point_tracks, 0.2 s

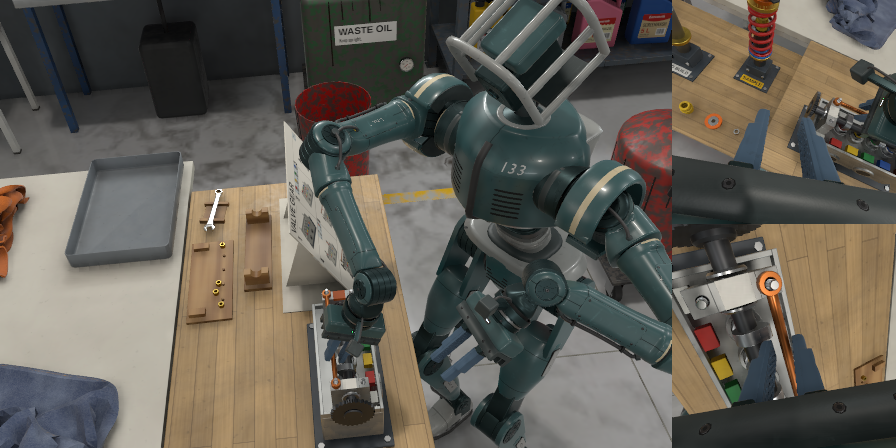R 0 255 1310, -33 70 64, -94 -18 -29, 18. L 177 229 1095, -69 67 28, -33 -64 70, 29. Base. Camera 1257, -5 -73 -68
0: (356.3, 316.1, 1.234)
1: (344.0, 354.8, 1.316)
2: (325.6, 352.4, 1.305)
10: (499.6, 317.5, 1.061)
11: (437.1, 351.9, 1.112)
12: (450.5, 375.7, 1.078)
base: (0.000, 0.000, 0.000)

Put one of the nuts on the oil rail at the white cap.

0: (352.4, 302.0, 1.220)
1: (346.6, 342.2, 1.306)
2: (317.3, 338.2, 1.290)
10: (500.0, 317.2, 1.061)
11: (437.4, 351.7, 1.112)
12: (450.8, 375.5, 1.077)
